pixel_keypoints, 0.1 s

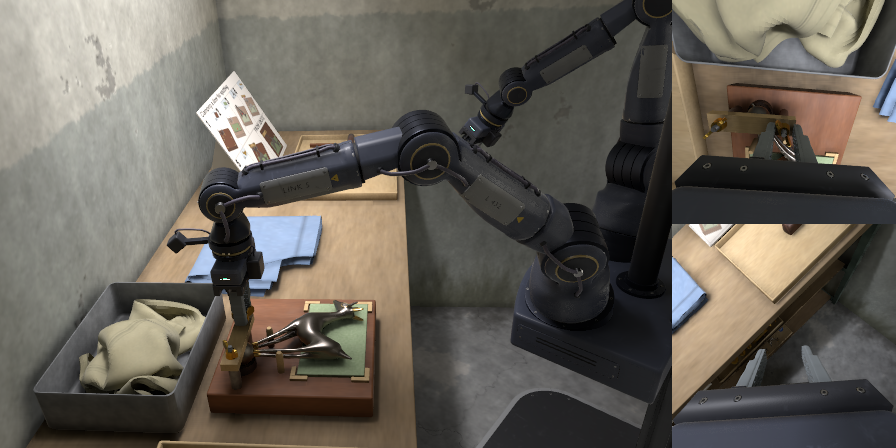R 312 -169 1454, -42 63 65, 69 -25 68, 50. L -159 150 991, 6 87 48, 9 -49 87, 25. Base. Camera 731, -5 -87 -49

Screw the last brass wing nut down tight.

R650345500 L397541500407625489406635511 B500500500
